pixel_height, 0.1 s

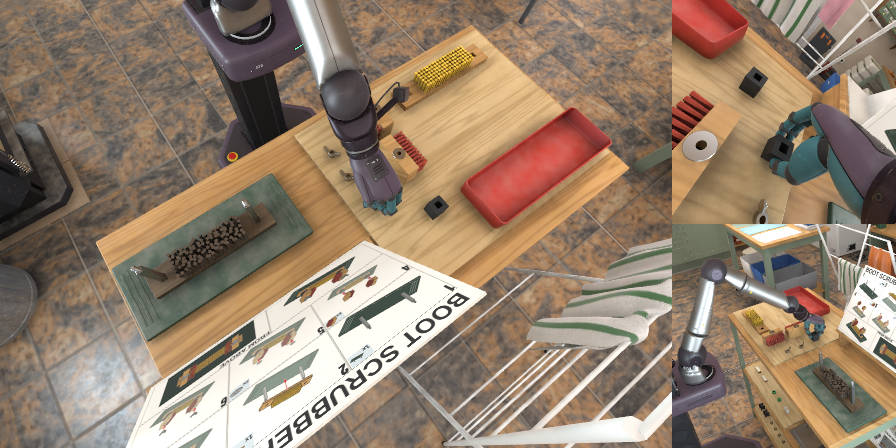R 95 620 267, -1 100 0, 58 0 -82, 27, tips 16 25 124, 24 66 125, 7 67 125, -10 43 56, -22 42 51. Base. Camera 660, 1 95 32, 100 -1 0

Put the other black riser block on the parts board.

R377197039500500500487t500499500i500501500m500501500r500500500l500500500 B500500500
